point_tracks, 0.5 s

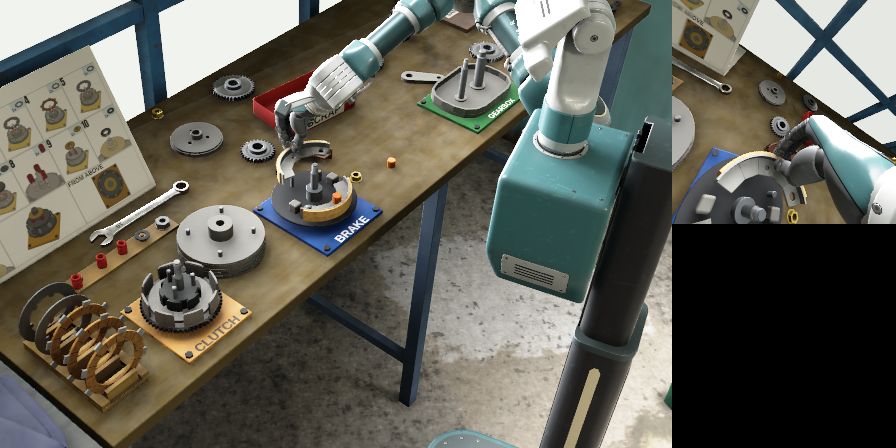R -83 -153 1777, -3 74 68, -62 -54 56, 0, tips 15 39 124, 24 54 126, 7 54 125, -10 42 56, -22 42 51. Base. Camera 2044, 3 -74 -67
0: (292.0, 91.8, 1.696)
1: (295.2, 146.2, 1.772)
2: (288.9, 141.1, 1.783)
3: (0.015, 0.039, 0.124)
4: (0.024, 0.054, 0.126)
5: (0.007, 0.054, 0.125)
6: (-0.010, 0.042, 0.056)
7: (-0.022, 0.042, 0.051)
base: (0.000, 0.000, 0.000)

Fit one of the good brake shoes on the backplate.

0: (290.7, 98.3, 1.704)
1: (294.2, 152.5, 1.778)
2: (287.6, 147.6, 1.789)
3: (0.023, 0.086, 0.090)
4: (0.017, 0.026, 0.110)
5: (0.004, 0.028, 0.108)
7: (-0.021, 0.042, 0.051)
